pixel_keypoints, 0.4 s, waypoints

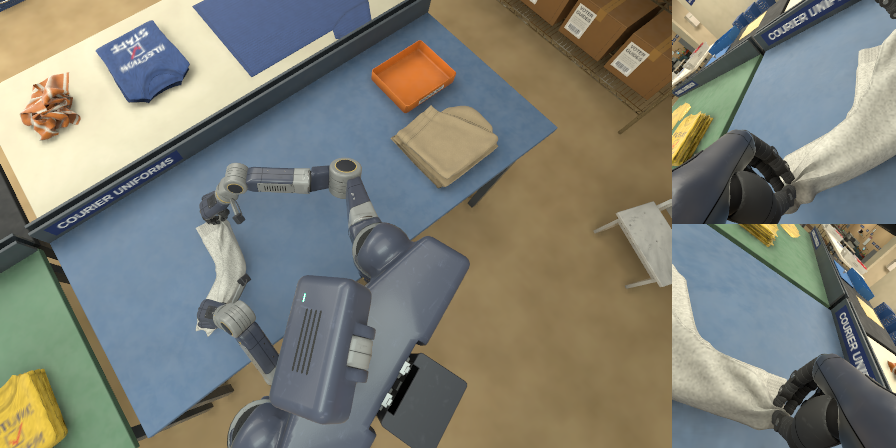R -376 -16 1200, 1 30 95, -95 29 -8, 1, tips 16 43 122, 21 59 125, 4 59 125, -12 55 122, -28 57 109. L -343 265 1100, 1 36 93, 97 23 -10, 0, tips 16 -44 122, 21 -59 125, 4 -57 124, -13 -54 121, -28 -57 109. Base. Camera 2016, -1 -33 -94

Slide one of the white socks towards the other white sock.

R365479521379496519376498519t501512495i499491497m500496498r500501500l500501500 L364625523381634521375633521t501490496i499509497m500503499r500499500l500499500 B500500500
